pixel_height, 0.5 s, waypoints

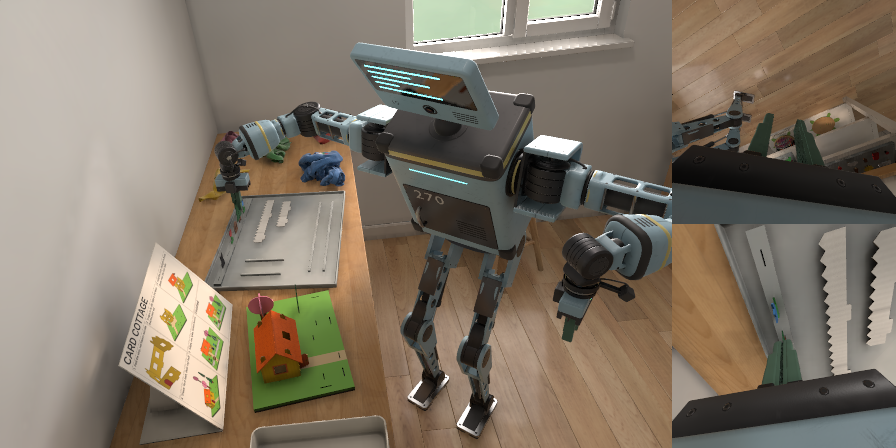R -451 965 1567, 0 100 -3, 100 0 -9, 1. L 431 884 798, 0 100 0, -60 0 -80, 30. Base. Camera 1036, -6 57 82, 100 10 0

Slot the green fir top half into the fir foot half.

R236201087500500500499 L570329152 B500500500
